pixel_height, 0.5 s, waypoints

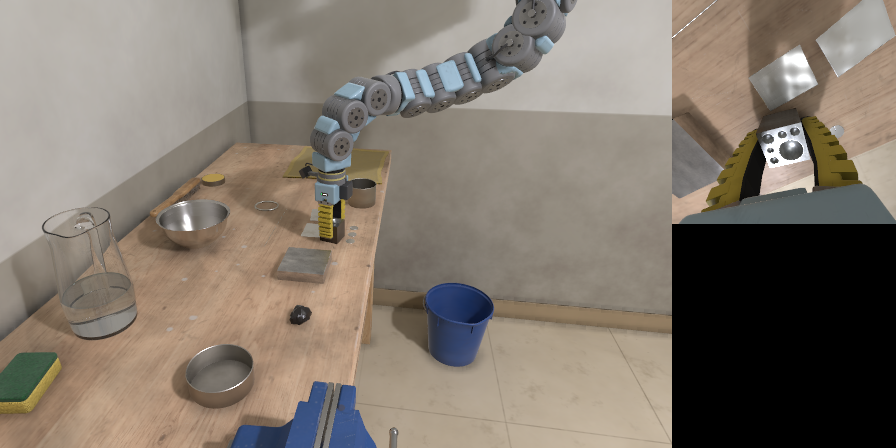R -10 528 995, 0 100 0, 41 0 91, 44. Base. Camera 551, 0 46 89, 100 0 0

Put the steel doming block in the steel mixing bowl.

R331208080500484500489 B500500500
